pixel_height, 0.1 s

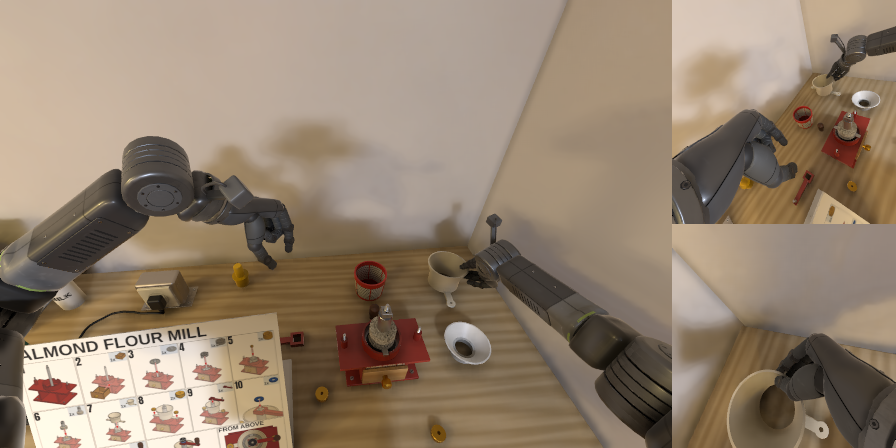R 381 614 552, -36 73 58, 92 38 9, 0, tips 15 41 124, 20 53 125, 2 53 125, -12 47 121, -28 50 109. L -99 344 342, 22 97 -13, -49 -1 -87, 17, tips 15 -24 124, 15 -69 126, 6 -43 74, -10 -40 66, -21 -39 60. Base. Camera 692, 0 63 78, 100 0 0

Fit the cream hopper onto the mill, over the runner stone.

R466259114501494501500t506540475i499476487m503488494r500497498l500500500 L279253348500500500499t500500500i500500500m500500500r500500499l500500500 B500500500
